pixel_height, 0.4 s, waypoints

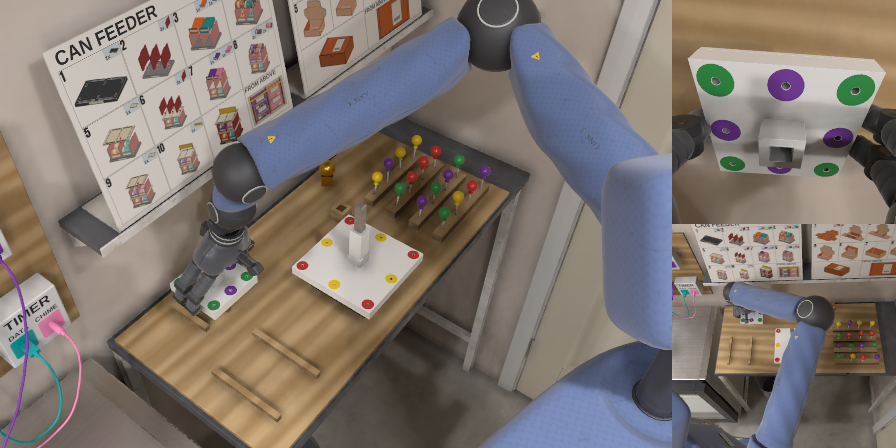R -227 997 835, -25 95 20, -61 1 -80, 111, tips 0 -69 177, 15 65 178, -15 65 178. Base. Camera 1091, 1 71 70, 100 -1 0

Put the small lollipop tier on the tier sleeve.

R265231204500500500485t500533498i500473499m500473499 B500500500
